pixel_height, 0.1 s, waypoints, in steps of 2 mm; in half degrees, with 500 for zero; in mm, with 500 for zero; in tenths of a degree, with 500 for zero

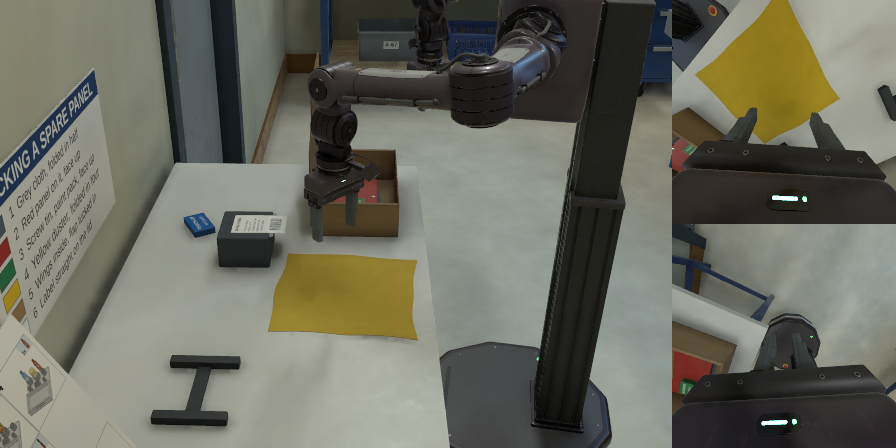R 240 761 1972, 0 100 0, 88 0 47, 22. L -5 742 1288, 0 100 0, -72 0 -69, 76. Base. Camera 1714, 0 50 87, 100 0 0

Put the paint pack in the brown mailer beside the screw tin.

R425104476500500500500 L332227485500501500500 B583541386
